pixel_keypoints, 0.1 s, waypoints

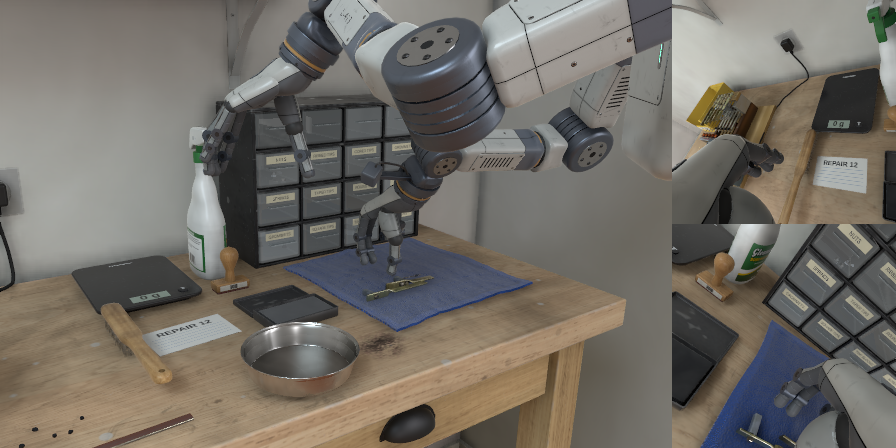R 71 61 1010, -1 96 28, -55 -24 80, 45, tips 15 17 124, 24 77 125, 6 77 125, -10 40 66, -21 39 59. L -93 -73 786, -1 96 28, 98 7 -20, 96, tips 15 12 123, 21 -106 124, 4 -106 125, -13 -107 122, -28 -104 102. Camera 414, 1 -96 -28

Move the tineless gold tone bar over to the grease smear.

R539451509550566507525548511t500500500i500501500m500499500r500500500l500500500 L423268500
